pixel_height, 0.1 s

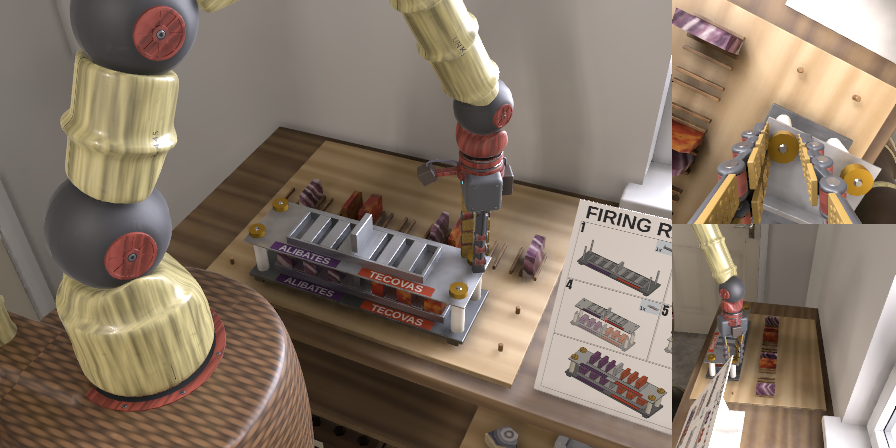R 165 828 914, 1 100 0, 0 0 -100, 27. Base. Camera 956, -5 63 77, 100 8 0

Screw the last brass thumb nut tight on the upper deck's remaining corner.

R475253129501539500473 B500500500
